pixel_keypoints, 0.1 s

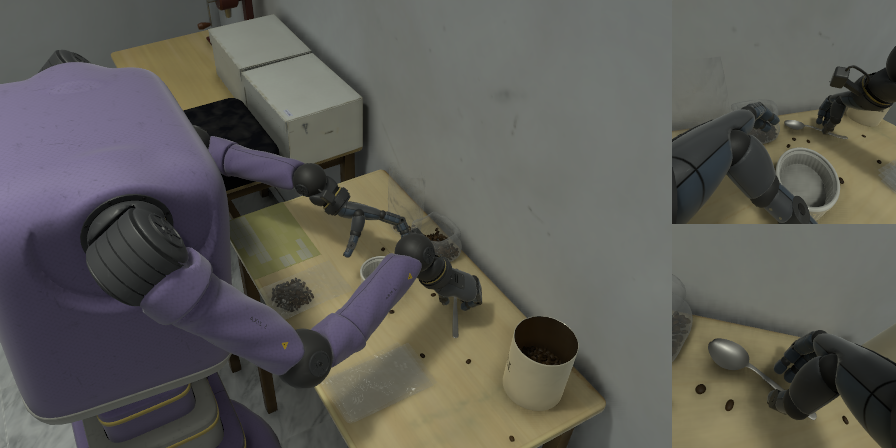R 240 154 1303, 0 61 79, 100 7 -6, 22, tips 16 21 105, 26 59 107, 7 59 107. L 89 50 1354, 27 96 -6, -94 25 -25, 83, tips 17 27 94, 26 -108 96, 7 -108 96. Camera 1020, -3 -75 -67

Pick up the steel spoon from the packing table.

R625567506604615506628617505t500500500i500500500m500500500 L525452500t500500500i500500500m500500500
